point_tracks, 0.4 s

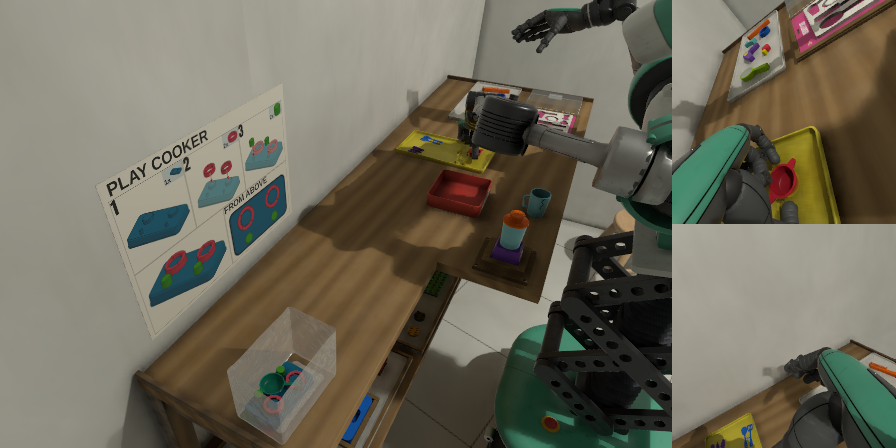R 510 -487 1231, -75 59 28, -25 -65 72, 96, tips 15 -12 123, 21 106 124, 4 106 125, -13 107 122, -28 104 102. L 401 -202 1343, 2 81 59, -22 58 -79, 27, tips 16 -18 107, 16 -76 107, 6 -43 74, -10 -40 66, -21 -39 59. Base. Camera 650, 0 -80 -60
0: (567.6, 6.6, 1.197)
1: (539.4, 47.8, 1.189)
2: (515.7, 31.7, 1.273)
3: (0.015, -0.012, 0.123)
4: (0.021, 0.106, 0.124)
5: (0.004, 0.106, 0.125)
6: (-0.013, 0.107, 0.122)
7: (-0.028, 0.104, 0.102)
10: (480.3, 113.9, 1.273)
11: (473.4, 157.0, 1.325)
12: (473.3, 149.5, 1.362)
13: (0.016, -0.018, 0.107)
14: (0.016, -0.076, 0.107)
15: (0.006, -0.043, 0.074)
16: (-0.010, -0.040, 0.066)
17: (-0.021, -0.039, 0.059)
base: (0.000, 0.000, 0.000)

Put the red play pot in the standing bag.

0: (567.7, 6.6, 1.197)
1: (539.5, 47.7, 1.189)
2: (515.7, 31.7, 1.272)
10: (480.0, 115.4, 1.275)
11: (473.1, 158.3, 1.328)
12: (473.0, 150.8, 1.365)
13: (0.016, -0.019, 0.106)
14: (0.016, -0.075, 0.107)
15: (0.006, -0.043, 0.075)
16: (-0.010, -0.040, 0.067)
17: (-0.021, -0.038, 0.059)
